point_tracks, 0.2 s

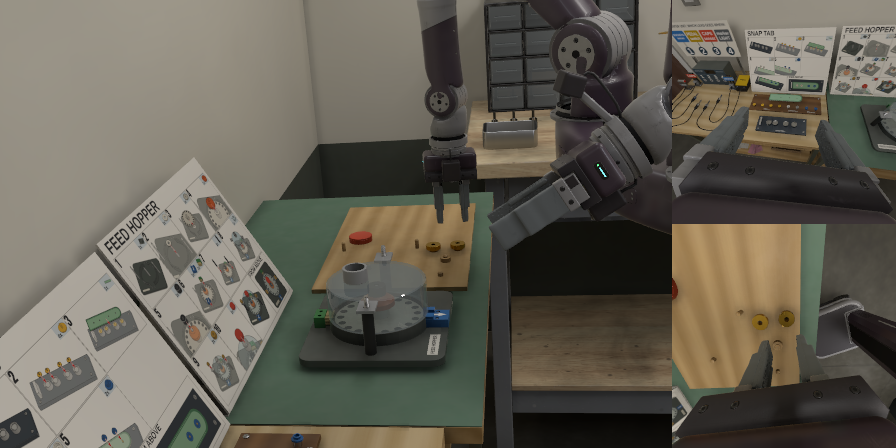R 219 -18 1756, 9 94 33, 100 -7 -7, 35. L 174 2 963, -81 55 19, 15 -12 98, 94. Base. Camera 678, -10 -94 -33
0: (448.0, 152.0, 1.717)
1: (436.6, 214.6, 1.758)
2: (466.0, 212.5, 1.754)
10: (605.0, 159.7, 0.940)
11: (502.2, 218.6, 1.019)
12: (505.8, 232.2, 0.907)
base: (0.000, 0.000, 0.000)

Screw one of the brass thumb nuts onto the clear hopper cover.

0: (452.3, 157.2, 1.738)
1: (440.9, 218.8, 1.781)
2: (470.0, 216.7, 1.777)
10: (605.3, 159.6, 0.941)
11: (502.5, 218.5, 1.019)
12: (506.2, 232.0, 0.907)
